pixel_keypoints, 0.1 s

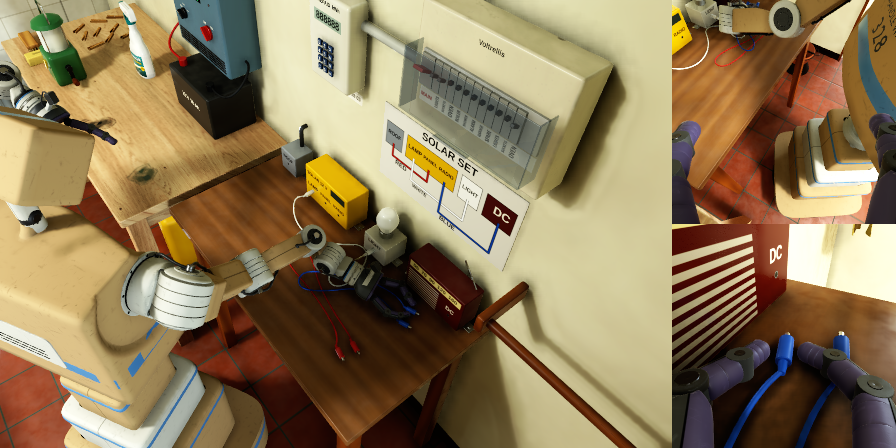R 183 212 1324, 85 52 -9, -47 66 -59, 21, tips 0 -19 146, 0 18 146. L -570 -158 1202, 71 68 18, -39 60 -70, 126, tips 0 75 146, 0 -74 147. Base. Camera 1140, 0 -67 -75

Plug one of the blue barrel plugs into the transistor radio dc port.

R530587502574614504567635501i500502500 L212340500230421500276374500
